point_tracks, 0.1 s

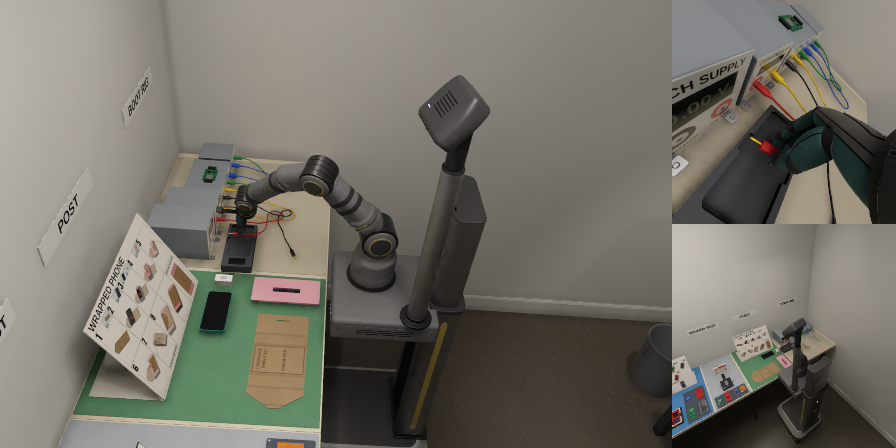R -315 26 1876, -20 85 49, 0 -50 86, 6, tips 11 27 105, 21 45 106, 5 46 105. Base. Camera 1314, 8 -76 -65
0: (243.8, 199.3, 1.817)
1: (238.8, 232.9, 1.865)
2: (240.0, 228.9, 1.887)
3: (0.011, 0.027, 0.105)
4: (0.021, 0.045, 0.106)
5: (0.005, 0.046, 0.105)
base: (0.000, 0.000, 0.000)

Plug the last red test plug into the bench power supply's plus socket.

0: (241.1, 199.2, 1.816)
1: (237.1, 232.3, 1.868)
2: (238.2, 229.2, 1.885)
3: (0.013, 0.043, 0.100)
4: (0.018, 0.038, 0.103)
5: (0.005, 0.040, 0.102)
